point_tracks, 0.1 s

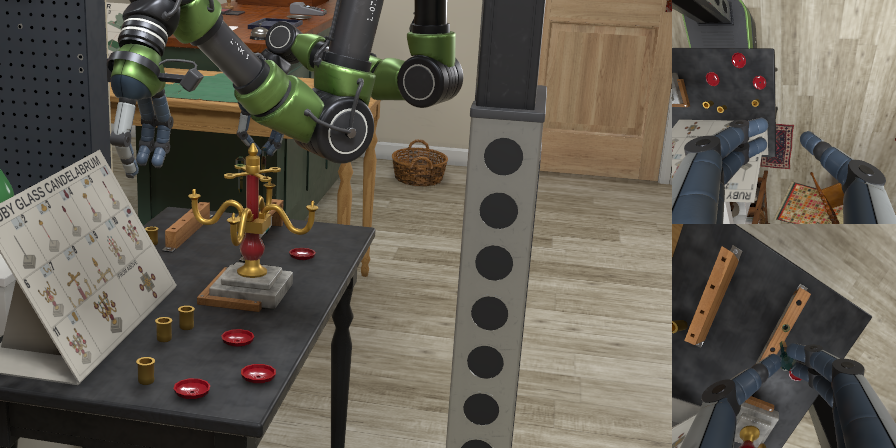R -161 -165 2178, 3 91 40, 93 -18 33, 7, tips 0 -11 146, 12 11 146, -12 14 147. L -259 -85 1327, -4 94 35, -29 32 -90, 34, tips 0 26 146, 12 -25 146, -12 -25 147. Base. Camera 1491, 3 -95 -32
0: (257.6, 93.9, 2.130)
1: (255.2, 148.2, 2.174)
2: (267.0, 146.3, 2.183)
3: (0.000, -0.011, 0.146)
4: (0.012, 0.011, 0.146)
5: (-0.012, 0.014, 0.147)
10: (137.2, 69.1, 1.286)
11: (130.0, 164.2, 1.303)
12: (149.1, 153.6, 1.352)
13: (0.000, 0.026, 0.146)
14: (0.012, -0.025, 0.146)
15: (-0.012, -0.025, 0.147)
base: (0.000, 0.000, 0.000)

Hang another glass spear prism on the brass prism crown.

0: (250.3, 85.4, 2.060)
1: (248.4, 141.2, 2.106)
2: (256.6, 139.3, 2.116)
3: (0.000, -0.004, 0.143)
4: (0.012, 0.007, 0.145)
5: (-0.012, 0.007, 0.145)
10: (137.2, 69.0, 1.286)
11: (129.9, 164.2, 1.303)
12: (149.1, 153.5, 1.352)
14: (0.012, -0.026, 0.147)
15: (-0.012, -0.026, 0.147)
